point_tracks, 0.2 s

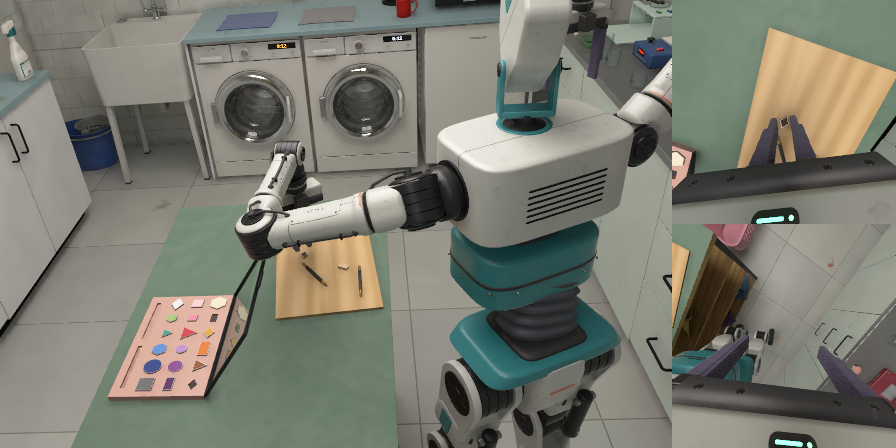R 551 -344 1476, 8 83 55, 92 -27 27, 128. L -88 50 1605, 8 83 55, 87 -33 37, 23. Base. Camera 963, -8 -83 -55
0: (574.3, 26.7, 1.410)
1: (541.6, 84.2, 1.456)
2: (593.2, 71.3, 1.496)
10: (295.3, 202.8, 1.539)
11: (308.3, 239.6, 1.613)
12: (293.3, 245.4, 1.597)
base: (0.000, 0.000, 0.000)

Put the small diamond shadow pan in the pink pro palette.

10: (296.1, 206.1, 1.540)
11: (309.1, 242.7, 1.614)
12: (294.1, 248.5, 1.598)
